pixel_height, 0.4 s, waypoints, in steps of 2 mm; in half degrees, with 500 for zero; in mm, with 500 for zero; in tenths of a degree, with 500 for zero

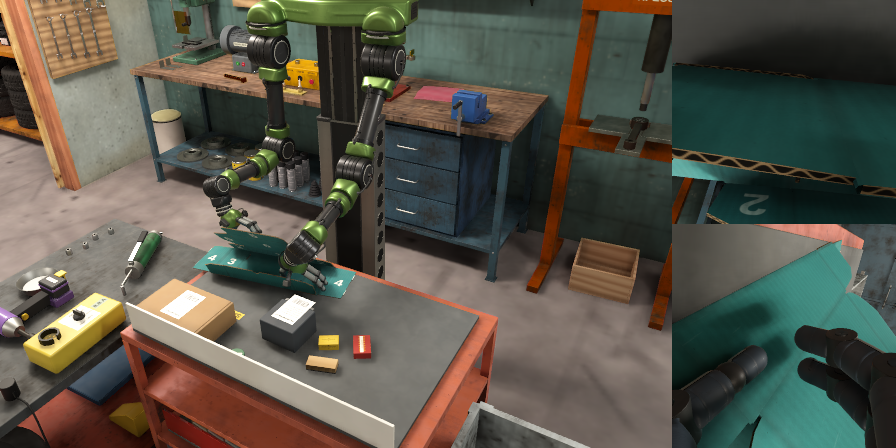R -328 1073 1684, 74 45 -50, 50 -87 -4, 18, tips 0 -19 146, 12 15 147, -12 16 147. L -154 1117 1500, 20 91 38, -92 4 38, 126, tips 0 75 145, 12 -72 147, -12 -72 147. Base. Camera 1968, -2 52 86, 100 4 0

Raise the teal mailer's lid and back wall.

R258225454483499446505t500497501i500500500m500501499 L305282418500503496489t500483506i500508503m500500500 B500500500
